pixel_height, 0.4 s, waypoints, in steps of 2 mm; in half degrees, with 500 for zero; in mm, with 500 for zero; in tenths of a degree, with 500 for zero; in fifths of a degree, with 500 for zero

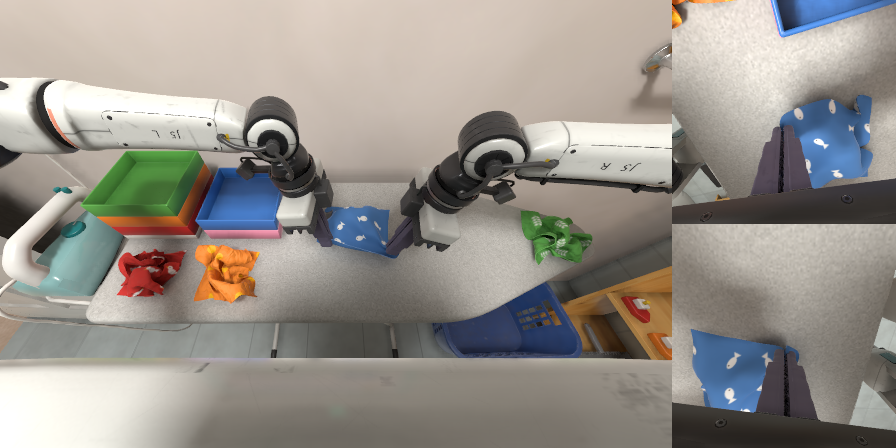R 121 414 231, -22 97 3, -13 0 -99, 2. L -21 414 250, 22 97 -3, 13 0 99, 2. Base. Head 0 55. Camera 1341, 0 82 57, 100 0 0

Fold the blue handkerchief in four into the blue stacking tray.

R394266457500501500502 L325258457500501500498 B500500500 E500500
